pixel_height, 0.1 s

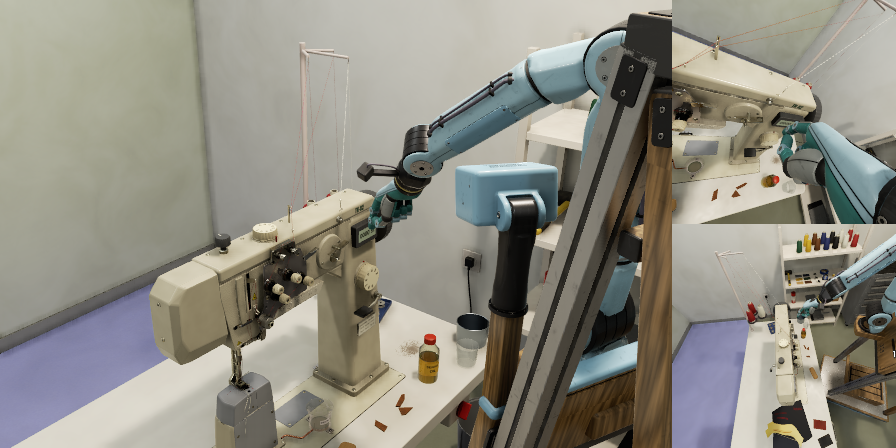R 107 603 1265, 0 100 -5, -30 5 95, 0, tips 33 78 94, 29 110 121, 5 40 64, -10 37 59, -22 37 55. Camera 1054, 0 41 91, 100 0 0

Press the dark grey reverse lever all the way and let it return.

R387266377500502500500t500500500i500500500m500500501r500500500l500500500
